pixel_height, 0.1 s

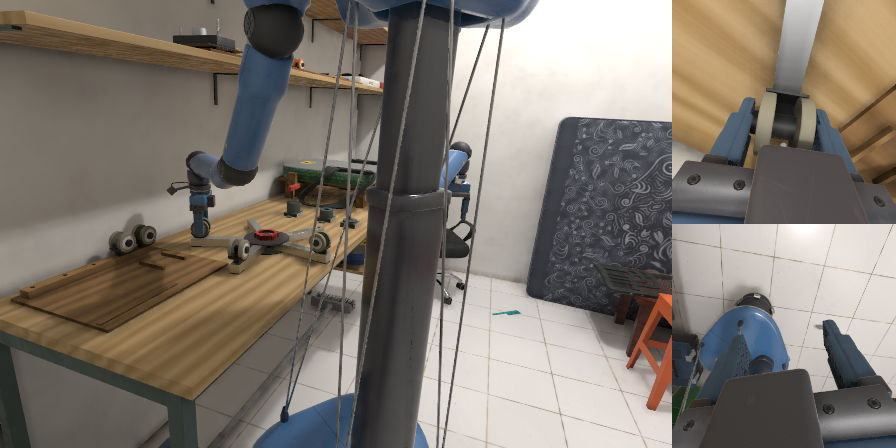R 427 355 1365, 0 100 0, 100 0 -3, 76. L -434 421 1282, -1 100 0, 10 0 -99, 57. Base. Camera 483, 1 29 96, 100 -5 0

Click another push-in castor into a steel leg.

R450215127 L200227063499500499519 B500500500
